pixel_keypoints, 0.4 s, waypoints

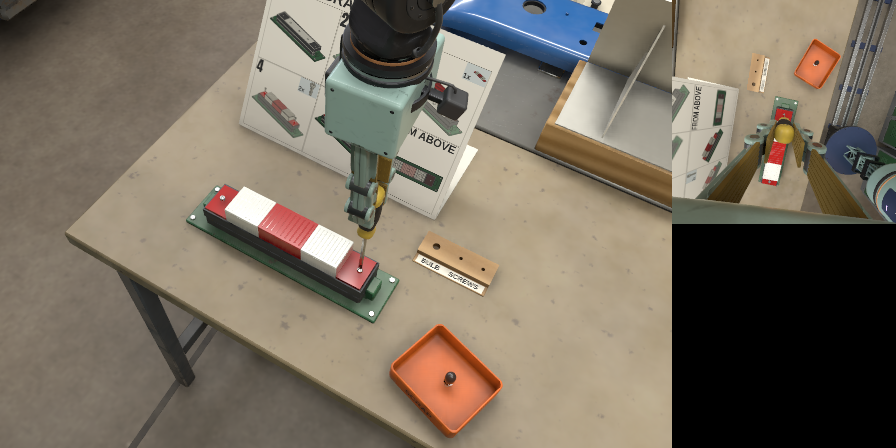R 43 -32 798, -3 55 83, -44 74 -51, 31. Camera 890, 3 -55 -83

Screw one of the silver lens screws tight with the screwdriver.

R541374504535446502531485505
